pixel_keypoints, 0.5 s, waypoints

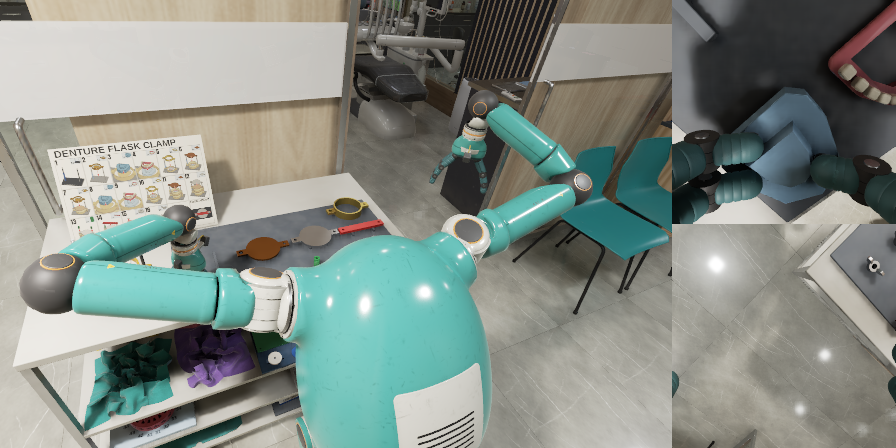R 361 -122 1099, -7 79 61, -94 -25 21, 126, tips 0 -75 146, 12 74 147, -12 74 147. L -377 176 998, -7 79 61, 93 28 -25, 25, tips 0 23 130, 12 -19 131, -12 -19 131. Base. Camera 810, 8 -79 -61

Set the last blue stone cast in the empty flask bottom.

R632382500 L331452368347518379336513376t500494497i500505498m500505498 B500500500
